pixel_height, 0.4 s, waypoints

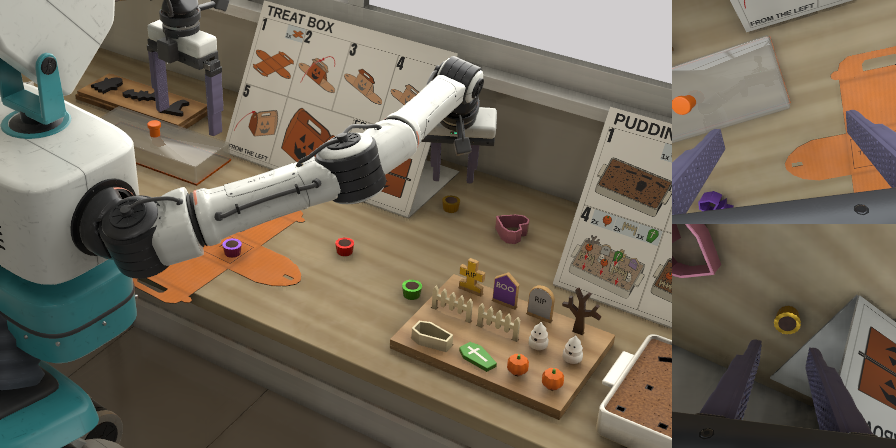R 210 1037 1697, 5 91 40, -99 0 13, 48. L -264 966 1781, 0 100 0, 76 0 -65, 128. Base. Camera 1111, 0 56 83, 100 0 0

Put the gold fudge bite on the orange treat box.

R450198021500500500500 L187114145
